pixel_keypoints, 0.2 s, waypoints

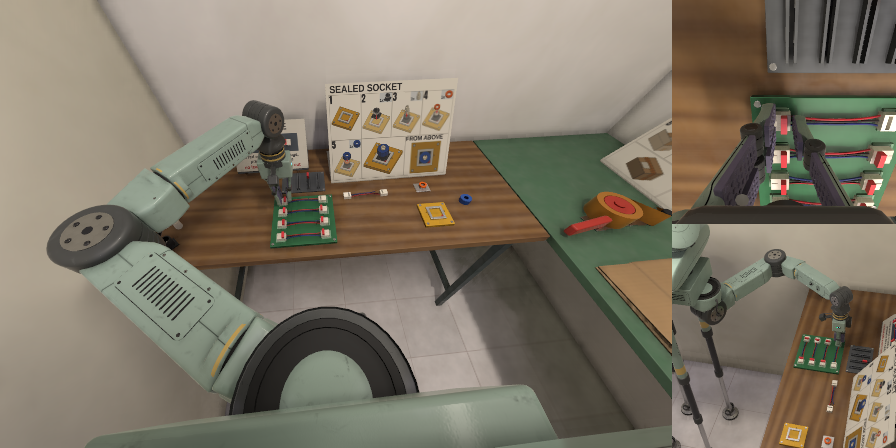R -163 -87 703, 0 61 79, 100 -8 6, 17. Base. Camera 1326, 0 -61 -79

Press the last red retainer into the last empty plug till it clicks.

R440397482442447485454445485 B500500500
